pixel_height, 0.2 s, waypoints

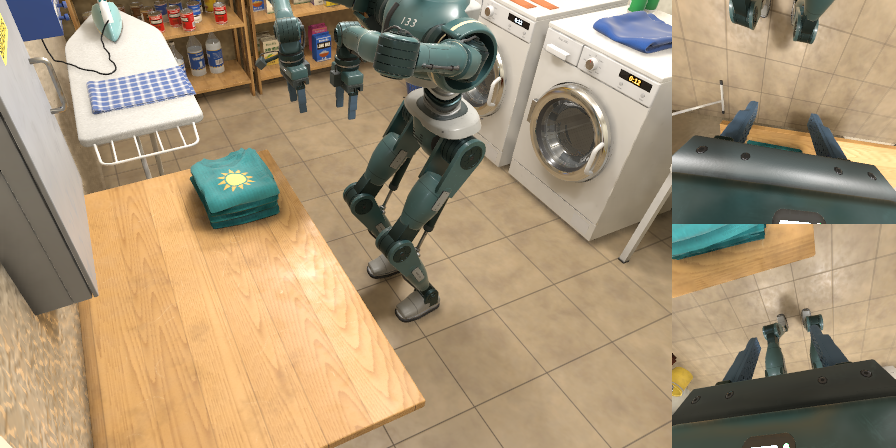R -112 740 1323, 8 100 -3, -40 6 92, 70. L 24 741 1288, -3 100 -6, 40 -4 -91, 70. Base. Camera 928, 0 68 74, 100 0 0

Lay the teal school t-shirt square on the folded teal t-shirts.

done
